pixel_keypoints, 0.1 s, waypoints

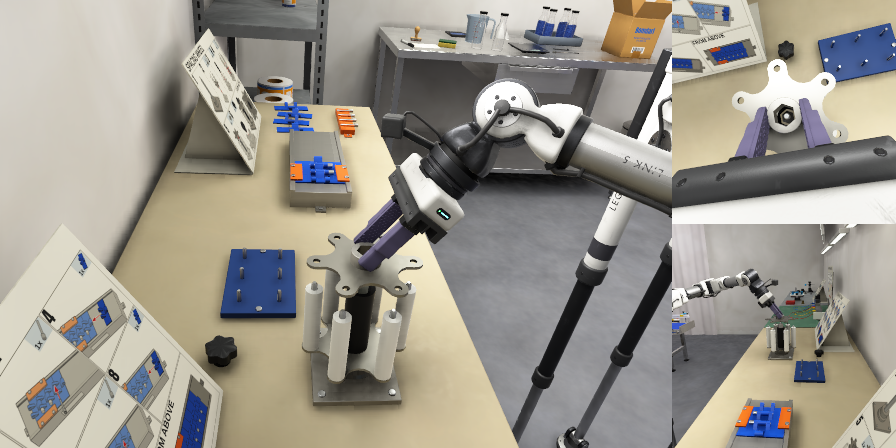R 40 31 605, -66 67 34, -9 -53 84, 36. Camera 546, 7 -85 -52

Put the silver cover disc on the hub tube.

R598458517530563543527549493
